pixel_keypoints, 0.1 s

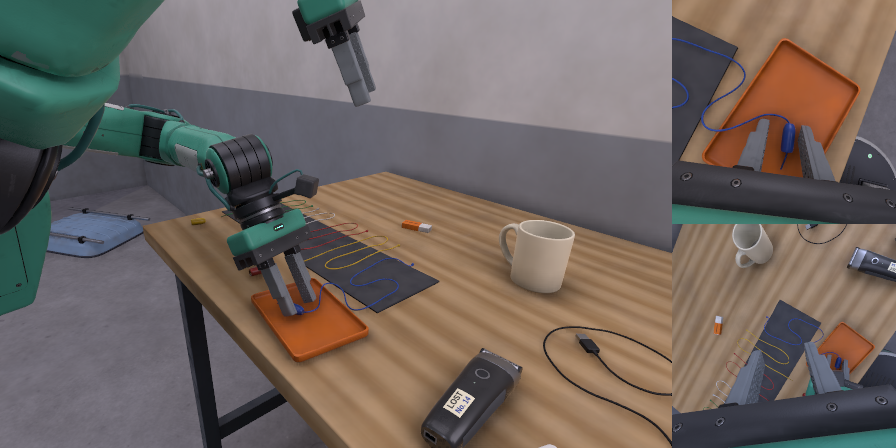R 34 -171 513, 38 81 44, -19 53 -82, 44. L -55 109 578, 38 92 6, -59 30 -75, 32. Camera 338, 0 -93 -38

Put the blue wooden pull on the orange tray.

R489148500 L424469490442599485471573496
